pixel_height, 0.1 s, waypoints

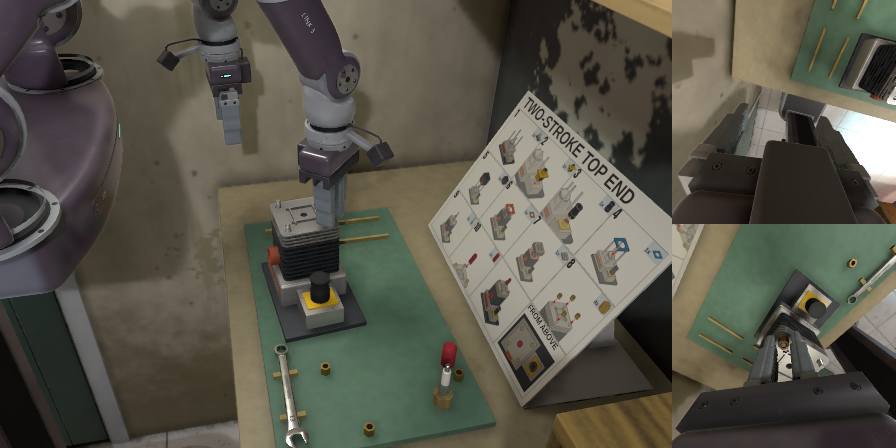R -8 503 735, 0 100 0, -47 0 -88, 21. L -190 457 945, 0 100 0, 30 0 -95, 94. Base. Camera 677, 0 58 81, 100 0 0

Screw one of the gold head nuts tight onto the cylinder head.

R330212174500468500500 L227124220500499501500 B500500500
